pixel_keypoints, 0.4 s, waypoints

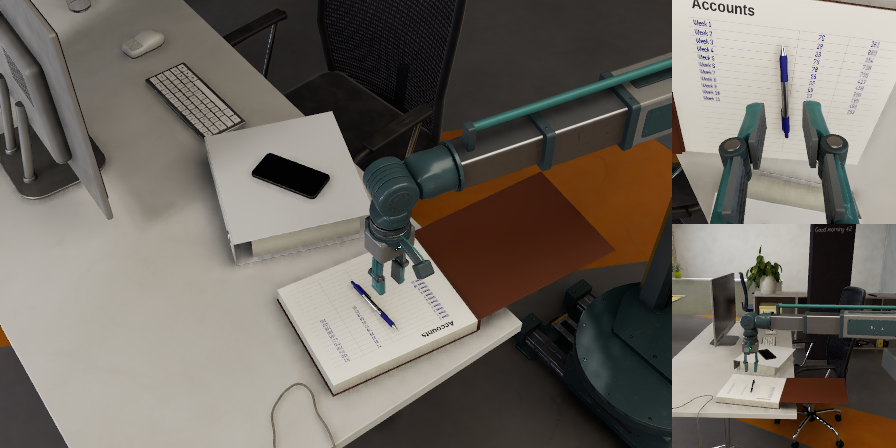R 90 95 1552, 3 67 74, -81 45 -37, 28. Base. Camera 2112, -3 -67 -74

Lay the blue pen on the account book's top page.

R553511497563570497541590497 B500500500
